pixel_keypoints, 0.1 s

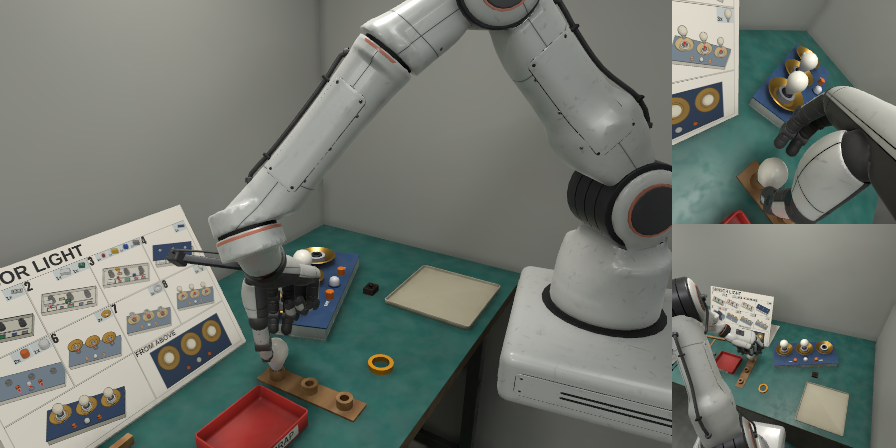R -108 195 870, 1 93 38, 18 -37 91, 56, tips 22 27 176, 33 105 178, 9 105 178, -14 57 94, -30 56 84. Base. Camera 594, -1 -93 -37

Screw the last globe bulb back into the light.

R434585505432694508443658502t500500500r500500500l500500500 B500500500
